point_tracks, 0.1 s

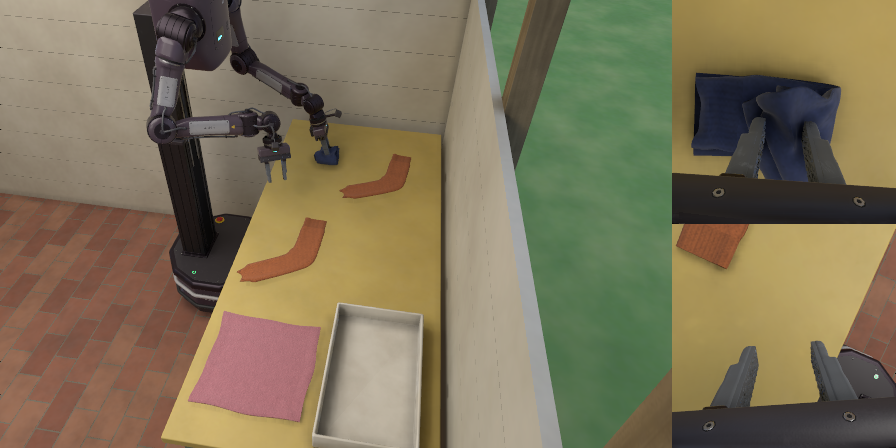R -216 -170 1880, 7 89 44, -95 20 -25, 45. L -37 -314 2164, 26 79 56, -7 59 -80, 32. Base. Camera 1280, 3 -74 -68
0: (272.2, 145.3, 1.827)
1: (284.8, 175.2, 1.888)
2: (267.4, 178.3, 1.872)
10: (318.4, 123.0, 2.097)
11: (325.7, 151.5, 2.143)
12: (326.8, 145.7, 2.185)
base: (0.000, 0.000, 0.000)

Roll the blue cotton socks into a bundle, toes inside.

0: (272.2, 145.2, 1.827)
1: (284.8, 175.2, 1.888)
2: (267.4, 178.3, 1.872)
10: (317.8, 121.7, 2.094)
11: (325.1, 151.1, 2.133)
12: (326.5, 143.5, 2.187)
